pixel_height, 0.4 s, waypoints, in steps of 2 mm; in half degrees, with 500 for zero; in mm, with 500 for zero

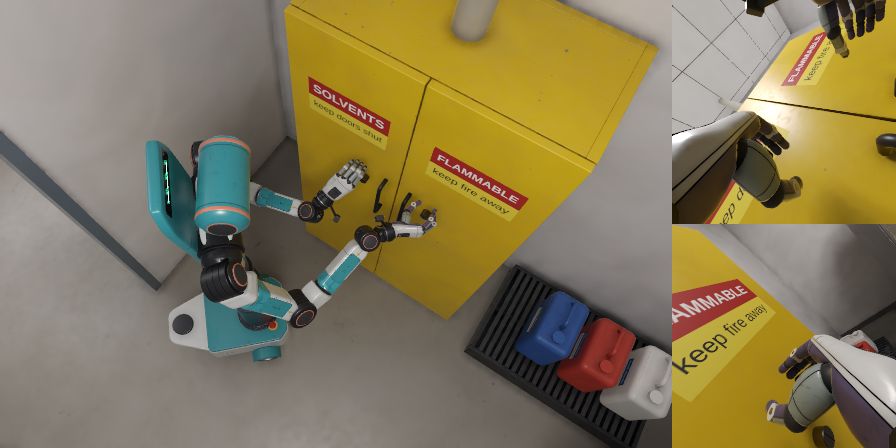R 317 1473 702, 56 0 83, 83 0 -56, 42, tips 15 19 122, 21 76 123, 4 76 123, -12 77 120, -28 78 107. L 98 1474 847, 56 1 83, -42 87 27, 42, tips 15 -19 122, 21 -76 123, 4 -76 123, -12 -76 120, -27 -76 107. Camera 2613, 1 92 40, 100 -1 0

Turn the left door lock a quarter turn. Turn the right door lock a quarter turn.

R420220518500500500501t500499500i500501500m500501500r500500500l500501500 L356183518500500500501t500501500i500499500m500499500r500500500l500499500
